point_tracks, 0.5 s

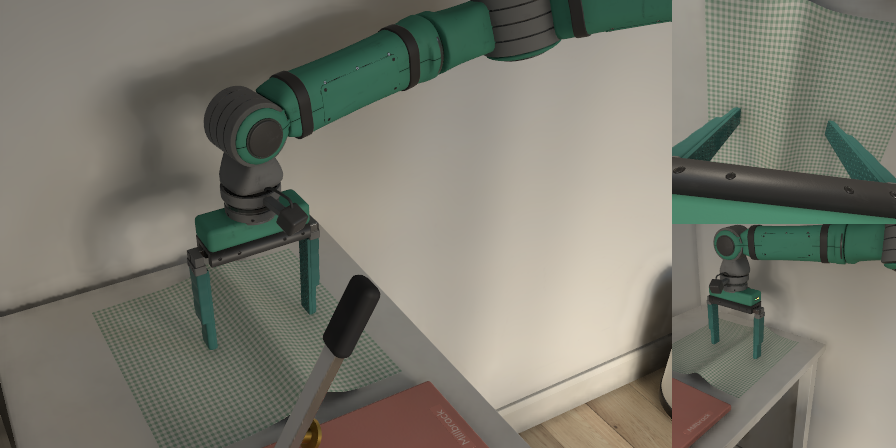R -97 122 1020, 1 84 54, -87 27 -41, 128. Camera 1432, -1 -84 -55
0: (253.7, 240.7, 0.954)
1: (310.4, 300.1, 1.050)
2: (205.5, 337.1, 0.989)

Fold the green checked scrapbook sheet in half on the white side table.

0: (230.4, 242.3, 0.938)
1: (290.2, 302.5, 1.033)
2: (182.1, 340.4, 0.973)
